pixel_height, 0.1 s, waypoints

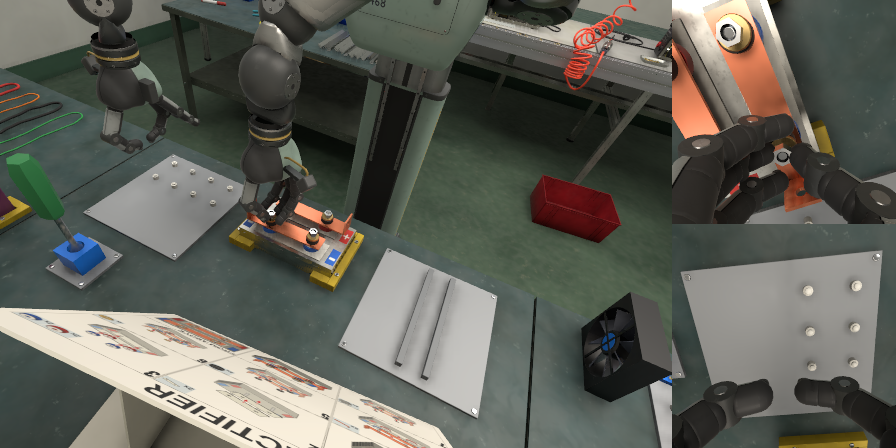R -299 390 535, 0 100 -1, 45 1 89, 13, tips 0 -16 129, 23 102 129, 0 14 130, -23 101 130. L -62 429 432, -1 100 -2, -77 -2 -64, 8, tips 0 13 145, 23 -3 145, 0 -13 147, -23 -2 145. Base. Camera 517, 9 72 69, 99 -12 0

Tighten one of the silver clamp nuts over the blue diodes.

R145144127500501500499t500500500i500500500m500500500r500501499 L270209088500533500492t500490496i500500500m500507498r500500500 B500500500
